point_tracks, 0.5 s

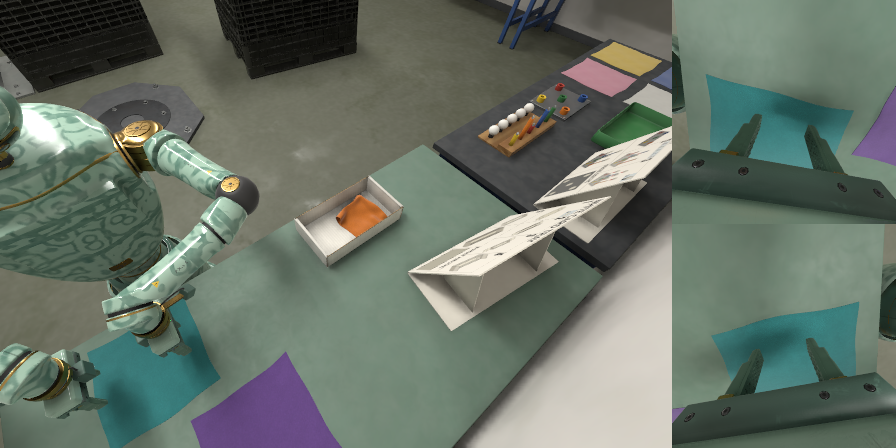R -525 361 666, -1 57 82, -58 -67 46, 61. L -373 272 727, 0 57 82, 60 66 -45, 61. Base. Camera 818, 0 -57 -82
0: (53.7, 380.0, 0.567)
1: (99.2, 405.3, 0.648)
2: (90.8, 371.4, 0.685)
10: (154.1, 322.3, 0.628)
11: (185.1, 351.6, 0.708)
12: (172.8, 323.4, 0.745)
base: (0.000, 0.000, 0.000)

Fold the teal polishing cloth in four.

0: (56.4, 381.0, 0.575)
1: (101.0, 406.0, 0.655)
2: (92.7, 372.4, 0.692)
10: (156.7, 323.5, 0.636)
11: (186.9, 352.4, 0.716)
12: (174.9, 324.3, 0.753)
